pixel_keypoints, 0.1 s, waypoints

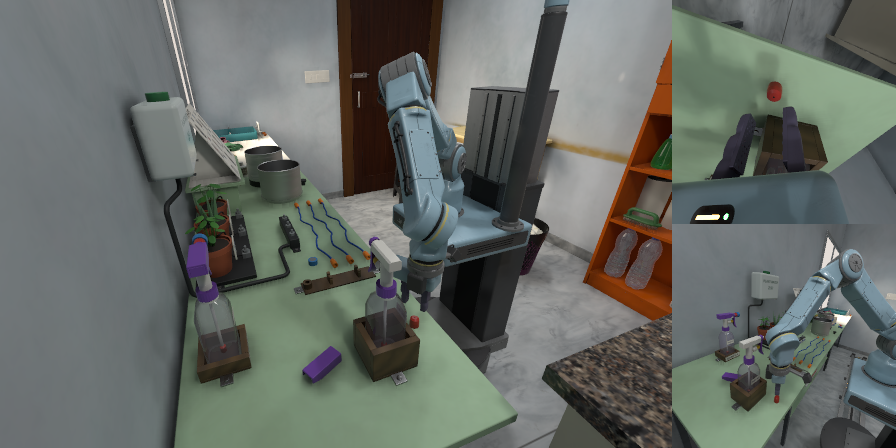R 179 167 662, 5 89 46, 76 26 -59, 33. Camera 523, -4 -89 -45

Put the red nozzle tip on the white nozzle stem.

R587568528573629525595644526
